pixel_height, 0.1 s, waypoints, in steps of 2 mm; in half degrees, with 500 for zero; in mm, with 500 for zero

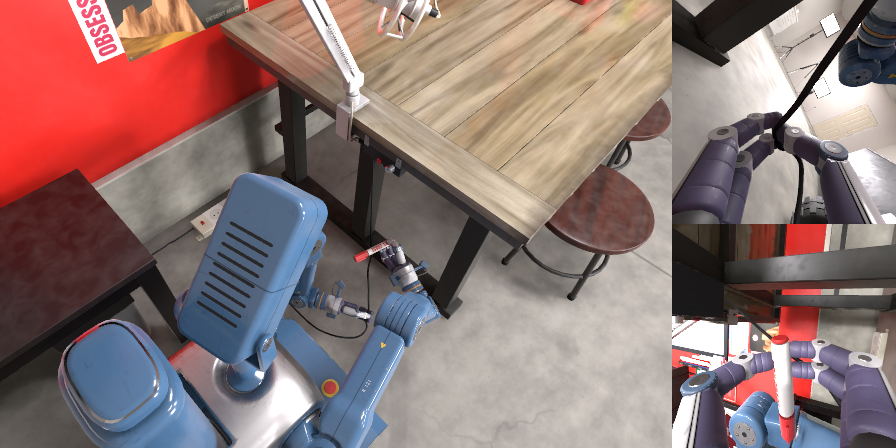R 186 1096 729, -46 -31 83, -11 95 30, 11, tips 0 -16 129, 12 12 130, -12 12 129. L 150 1326 586, 95 5 -30, -11 -86 -50, 0, tips 0 -4 140, 12 -9 144, -12 1 144. Camera 1491, 3 81 58, 100 -3 0

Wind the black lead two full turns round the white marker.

R383236192509507497489t500519488i500484490m500484490 L377317091500500500500t500473478i500523487m500527483
